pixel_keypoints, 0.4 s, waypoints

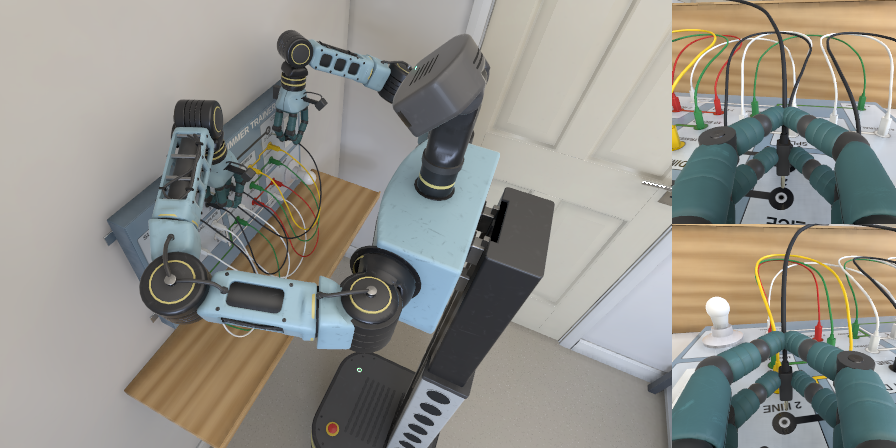R -117 -228 1053, -11 76 64, -43 54 -72, 0, tips 19 -5 130, 19 6 131, -19 12 131, -19 -10 131. L -237 -56 891, 2 58 81, -44 73 -52, 0, tips 19 5 131, 19 -5 132, -19 -12 131, -19 11 131. Base. Camera 1016, 5 -68 -74

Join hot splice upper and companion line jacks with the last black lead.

R454299499454364499450368499t500512494i500481490m500479490r500520490 L376399501389462500394453500t500486493i500523487m500519491r500481490 B500500500
